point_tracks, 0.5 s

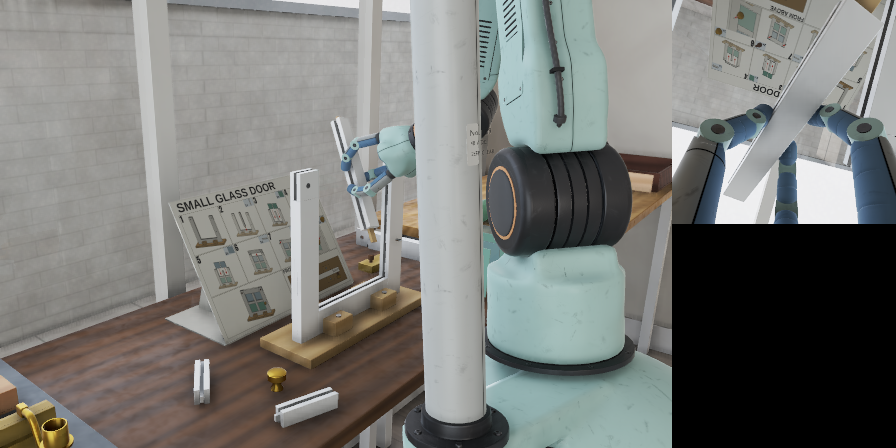R 40 -86 1077, -65 34 68, -71 3 -70, 32, tips 0 -19 151, 21 16 148, -21 16 148. Base. Camera 525, 1 -96 -28
0: (405.9, 147.3, 0.995)
1: (367.0, 175.8, 1.095)
2: (347.2, 174.9, 1.058)
3: (0.000, -0.019, 0.151)
4: (0.021, 0.016, 0.148)
5: (-0.021, 0.016, 0.148)
base: (0.000, 0.000, 0.000)

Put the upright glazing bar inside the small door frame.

0: (415.8, 200.6, 1.031)
1: (367.0, 201.2, 1.123)
2: (354.7, 203.2, 1.094)
3: (0.000, 0.012, 0.133)
4: (0.010, -0.006, 0.139)
5: (-0.010, -0.006, 0.139)
